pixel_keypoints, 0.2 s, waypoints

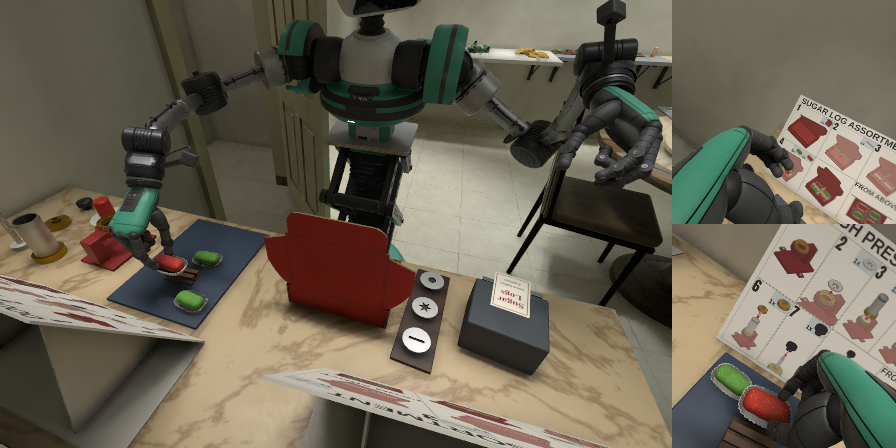R -344 65 614, 13 81 58, -28 59 -76, 11, tips 15 29 125, 15 66 126, 7 44 65, -10 42 58, -22 41 53. L 339 -75 426, -68 73 5, -50 -52 69, 34, tips 15 -22 124, 24 -71 126, 6 -71 125, -10 -40 66, -21 -39 60. Base. Camera 512, 0 -80 -61

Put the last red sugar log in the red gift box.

R324460502354532496348542510t501510497i501490497m500501498r500501498l500500499 L811317497728405495767426502t500500500i501500500m500500500r500500498l500500499 B499500500
